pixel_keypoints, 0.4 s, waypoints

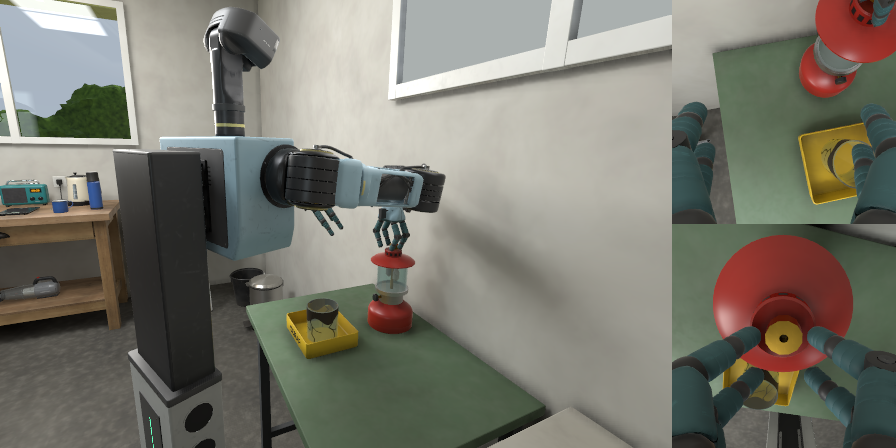R 176 66 1102, -2 97 23, 60 19 -77, 34, tips 19 -25 131, 19 25 131, -19 25 131, -19 -25 131. L -17 2 1176, 51 80 31, 23 22 -95, 112, tips 18 66 131, 19 -66 131, -19 -67 131, -19 66 131. Base. Camera 600, 2 -97 -23

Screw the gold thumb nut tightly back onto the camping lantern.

R561476494550531469568529519t500500500i500500500m500500500r500501500 L476457500t500500500i500500500m500500500r500500500 B500500500
